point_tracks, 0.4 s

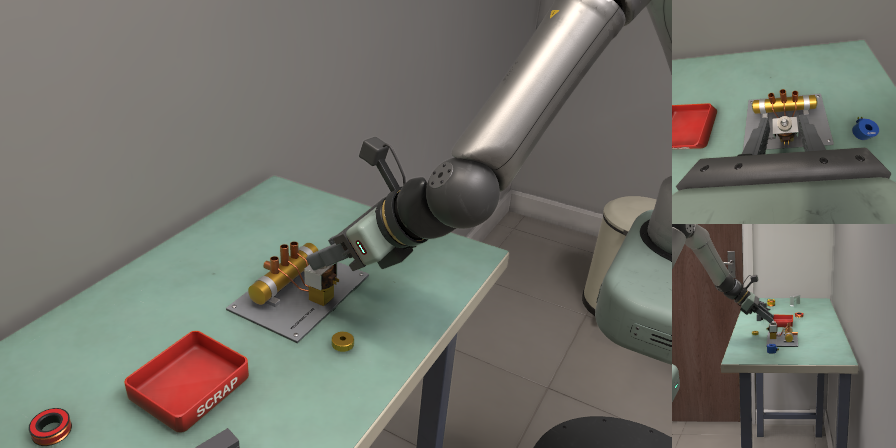R -10 36 850, -65 31 69, 55 -43 72, 41. Camera 560, 0 -86 -52
0: (392.9, 221.7, 0.767)
1: (314.2, 261.2, 0.828)
2: (340.2, 240.0, 0.872)

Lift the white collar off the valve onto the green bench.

0: (384.8, 225.7, 0.776)
1: (307.4, 263.9, 0.838)
2: (333.5, 242.5, 0.881)
